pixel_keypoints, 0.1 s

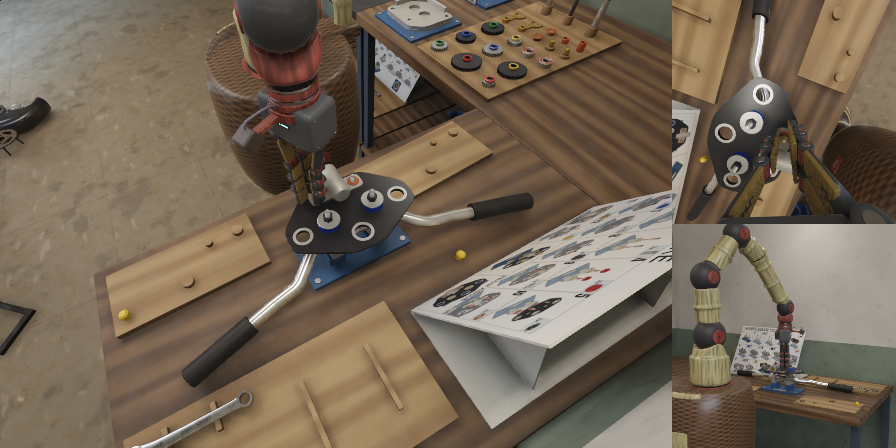R -39 -54 572, 7 57 82, -78 -48 40, 13. Camera 1422, -7 -57 -82

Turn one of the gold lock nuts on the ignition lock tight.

R463361502477456500471438504
